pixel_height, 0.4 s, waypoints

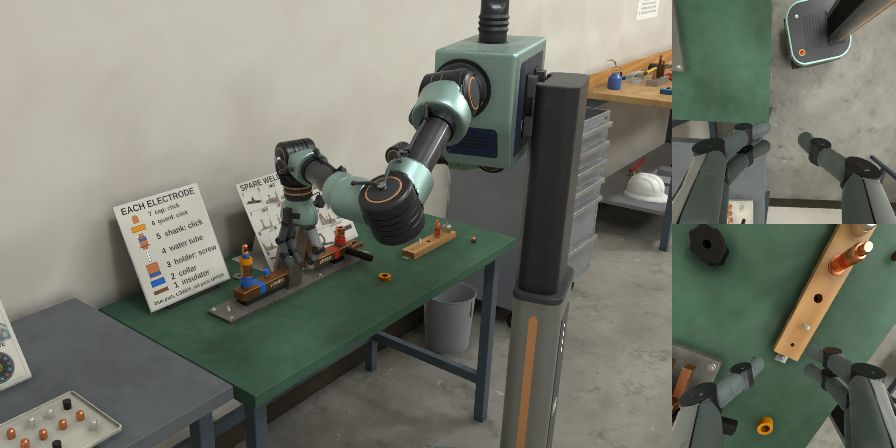R 223 833 2158, 12 99 -2, 98 -12 -18, 43, tips 0 -31 145, 12 30 146, -12 29 146. L -79 625 1399, 2 100 1, 76 -1 -65, 29, tips 0 24 145, 12 -22 146, -12 -22 146. Base. Camera 940, 0 36 93, 100 1 0

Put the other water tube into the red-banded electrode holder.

R418228083499502497500t500500500i500500500m500500500 L301260315500500500501t500500500i500500500m500500500 B500500500
